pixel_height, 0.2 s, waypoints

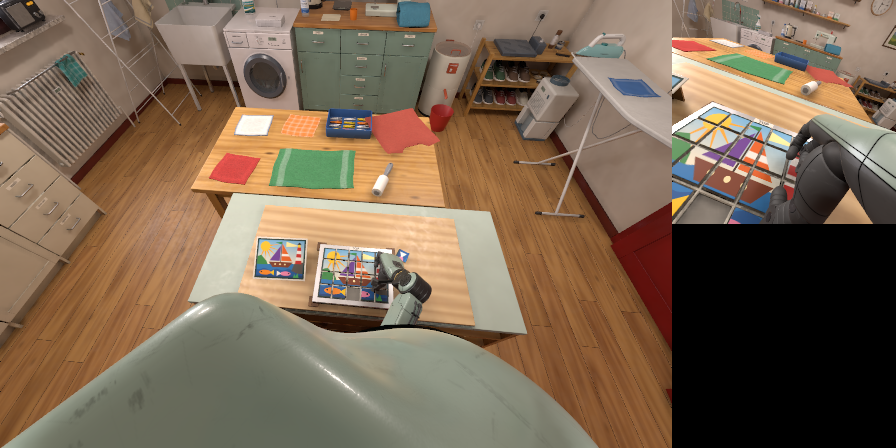R 146 904 394, -32 95 4, 15 1 99, 28, tips 22 23 129, 22 89 131, 8 52 89, -13 48 78. Base. Head 46 55. Camera 952, 0 82 57, 100 0 0

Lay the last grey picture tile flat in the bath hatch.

R384265052500514497500t500499500i500500500m500500500r500500501 B500500500 E500500
